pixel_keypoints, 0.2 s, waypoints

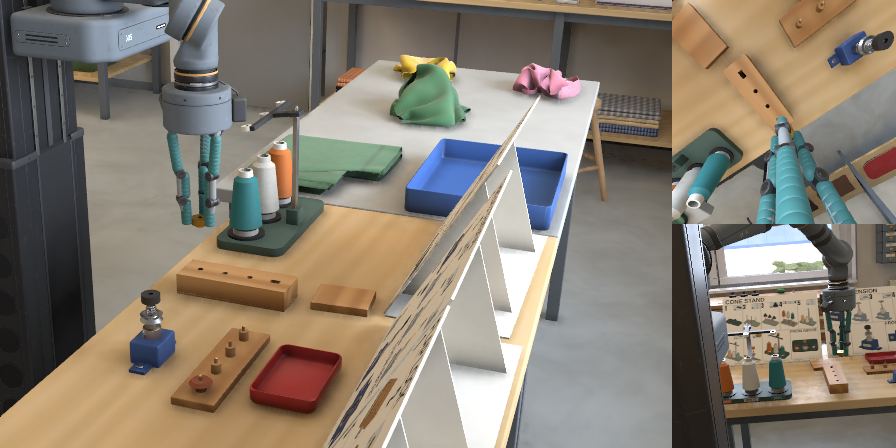R -207 -15 1492, -2 93 36, -17 35 -92, 25. Base. Camera 682, 3 -93 -37

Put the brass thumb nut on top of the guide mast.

R372328515374437508373444523 B500500500
